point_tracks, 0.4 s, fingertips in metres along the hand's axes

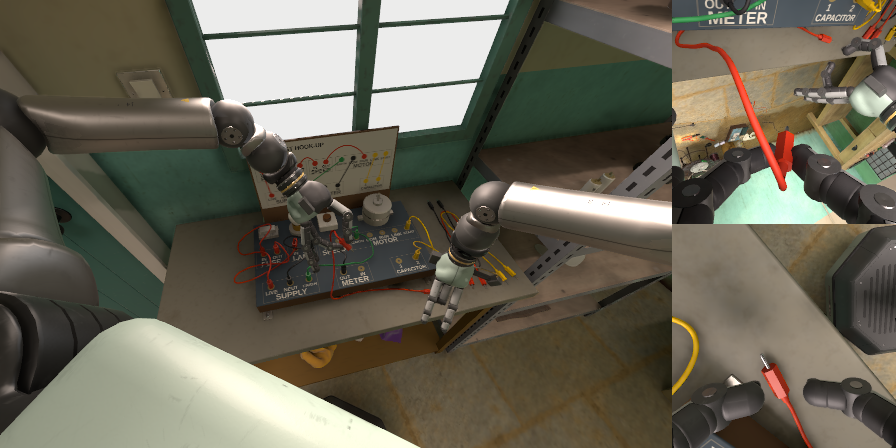R 271 173 690, -2 69 73, -41 65 -63, 23, tips 0 -21 129, 23 102 129, 0 19 130, -23 102 129. L 13 36 566, 61 73 30, 79 -60 -15, 5, tips 0 12 144, 23 -78 145, 0 -11 146, -23 -77 145. Base. Head 22 50. Camera 684, 0 -64 -77
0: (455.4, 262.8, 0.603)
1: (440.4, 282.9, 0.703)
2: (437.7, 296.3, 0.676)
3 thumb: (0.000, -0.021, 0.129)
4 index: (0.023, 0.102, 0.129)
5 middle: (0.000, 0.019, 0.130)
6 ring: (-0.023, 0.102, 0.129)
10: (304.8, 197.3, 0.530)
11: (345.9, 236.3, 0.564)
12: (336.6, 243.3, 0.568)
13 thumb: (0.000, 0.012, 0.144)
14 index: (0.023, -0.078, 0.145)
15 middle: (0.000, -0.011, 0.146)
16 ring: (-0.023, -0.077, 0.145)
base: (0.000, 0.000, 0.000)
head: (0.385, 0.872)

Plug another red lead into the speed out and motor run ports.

0: (454.4, 263.6, 0.605)
1: (439.9, 283.2, 0.706)
2: (436.7, 296.4, 0.680)
3 thumb: (0.000, -0.021, 0.130)
4 index: (0.023, 0.103, 0.129)
10: (304.9, 197.2, 0.530)
11: (345.0, 236.9, 0.565)
12: (337.6, 242.4, 0.568)
13 thumb: (0.000, -0.014, 0.130)
14 index: (0.023, -0.077, 0.145)
15 middle: (0.000, 0.029, 0.118)
